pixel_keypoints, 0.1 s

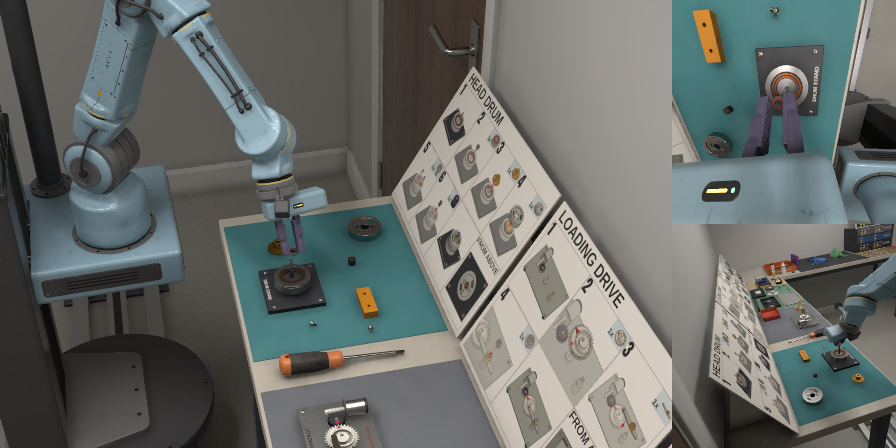R -80 39 1811, 19 96 22, -93 25 -28, 14. Base. Camera 2006, -2 -80 -60

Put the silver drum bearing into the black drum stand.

R437432500457533499446537501 B500500500
